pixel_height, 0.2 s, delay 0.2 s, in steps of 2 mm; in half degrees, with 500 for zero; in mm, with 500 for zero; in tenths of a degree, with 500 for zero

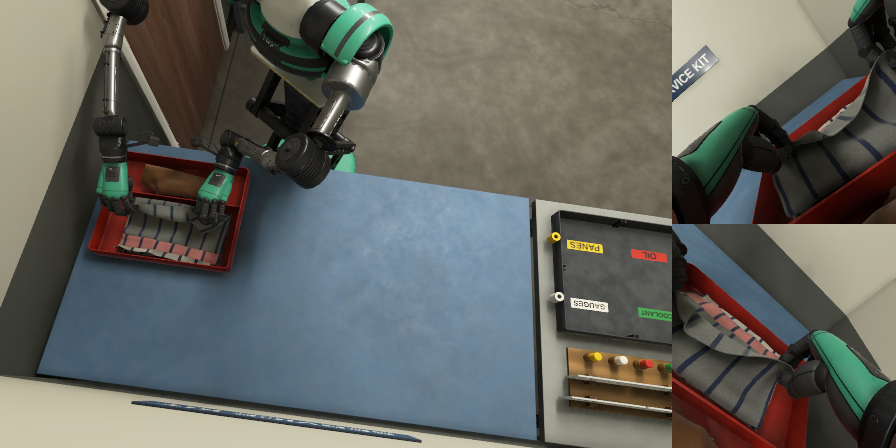R -481 1172 482, 0 96 -27, 2 -27 -96, 0, tips 14 45 121, 21 54 125, 4 56 124, -12 51 122, -28 53 109. L -279 1177 459, -20 79 -58, 24 61 75, 0, tips 16 -45 122, 20 -56 125, 4 -57 125, -13 -52 122, -28 -54 109. Base. Camera 2083, 6 93 36, 100 -7 0

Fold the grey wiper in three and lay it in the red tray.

R130213450498500500500t503511495i499491496m500498499l500500500 L204222449496500501500t503478489i500515494m500507497r500500500l500500500 B500500500
